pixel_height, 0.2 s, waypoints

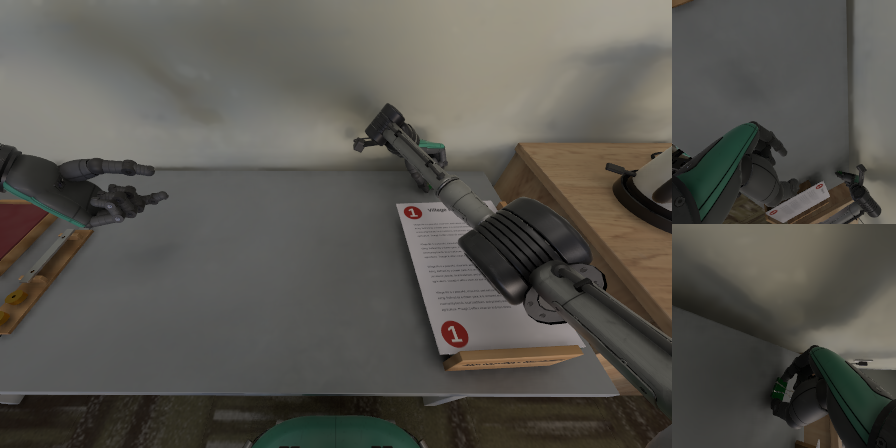R 240 418 491, 45 82 -36, 62 0 79, 12, tips 15 27 124, 15 66 125, 7 44 70, -9 40 62, -21 39 56. L -290 256 299, 94 14 32, 16 -99 -4, 23, tips 15 -21 125, 15 -73 126, 7 -44 74, -10 -40 66, -21 -39 60. Base. Head 0 36. Camera 433, 0 76 65, 100 0 0

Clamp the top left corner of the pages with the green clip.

R429181020500500500488t503528490i505473489m500500497r500500497l500500498 L150183177500500500499t500500500i500500500m500500499r500500500l500500500 B500500500
